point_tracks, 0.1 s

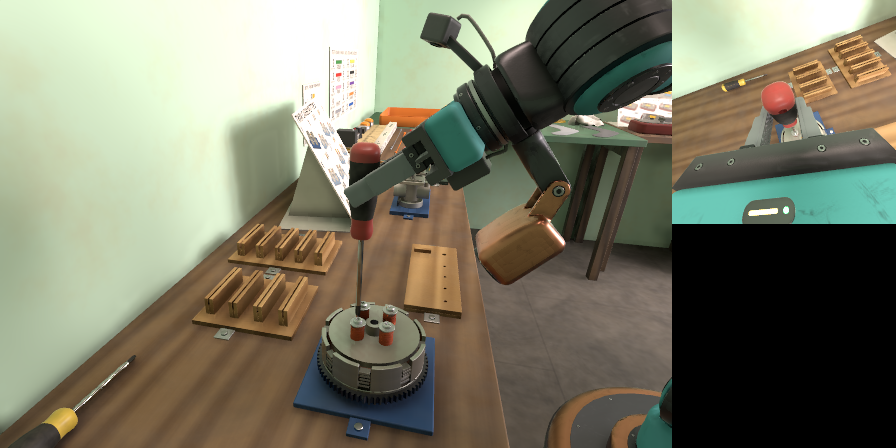R 30 -38 405, -75 43 50, 37 -36 86, 33. Camera 371, 1 -92 -39
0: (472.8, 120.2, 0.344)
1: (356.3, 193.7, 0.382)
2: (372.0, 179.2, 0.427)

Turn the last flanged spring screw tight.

0: (472.5, 127.9, 0.346)
1: (361.9, 195.3, 0.398)
2: (367.8, 189.5, 0.415)
